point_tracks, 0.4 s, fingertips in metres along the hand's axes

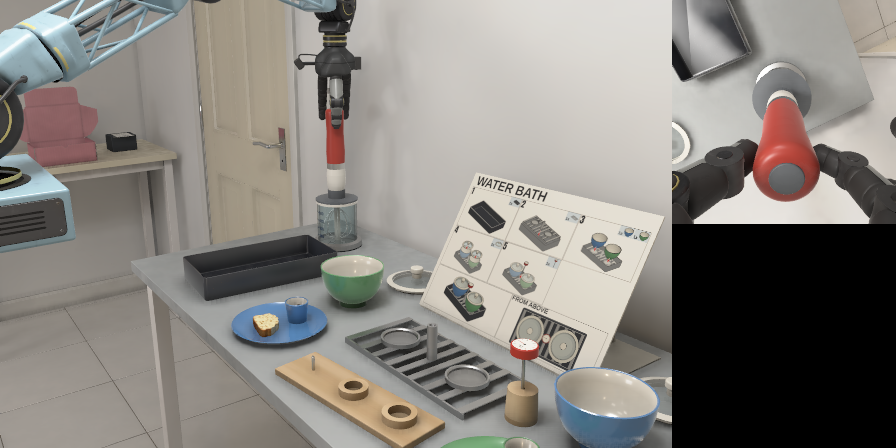R -1 -270 1709, 1 95 31, -5 -31 95, 39, tips 0 -31 174, 30 94 177, 0 31 177, -30 94 176. Camera 571, -2 -96 -29
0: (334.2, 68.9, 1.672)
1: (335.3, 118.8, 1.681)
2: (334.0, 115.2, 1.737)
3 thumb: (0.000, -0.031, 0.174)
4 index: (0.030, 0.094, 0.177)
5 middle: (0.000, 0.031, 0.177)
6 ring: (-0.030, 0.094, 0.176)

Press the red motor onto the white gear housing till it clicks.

0: (334.7, 71.3, 1.676)
1: (335.5, 121.1, 1.684)
2: (334.3, 117.7, 1.739)
3 thumb: (0.000, -0.032, 0.174)
5 middle: (0.000, 0.030, 0.178)
6 ring: (-0.030, 0.095, 0.176)
